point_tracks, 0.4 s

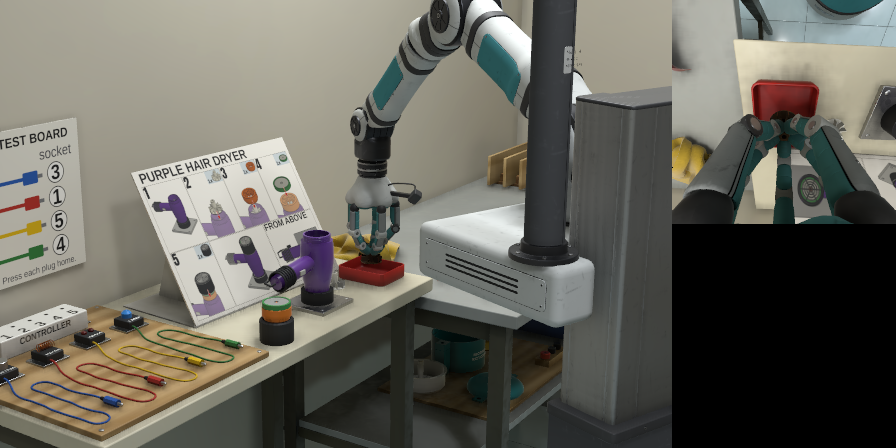R 72 46 2235, 0 96 27, -100 2 -6, 9, tips 0 -12 146, 12 -4 146, 7 10 145, -7 10 146, -12 -4 146. Camera 706, 0 -96 -27
0: (371.1, 188.1, 2.202)
1: (377.9, 245.7, 2.236)
2: (363.7, 246.0, 2.234)
3: (0.000, -0.012, 0.146)
4: (0.012, -0.004, 0.146)
5: (0.007, 0.010, 0.145)
6: (-0.007, 0.010, 0.146)
7: (-0.012, -0.004, 0.146)

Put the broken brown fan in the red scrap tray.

0: (370.6, 188.7, 2.202)
1: (375.2, 246.3, 2.235)
2: (365.4, 246.5, 2.234)
3: (0.000, -0.006, 0.142)
4: (0.003, -0.001, 0.141)
5: (0.002, 0.003, 0.141)
6: (-0.001, 0.002, 0.141)
7: (-0.003, -0.001, 0.141)
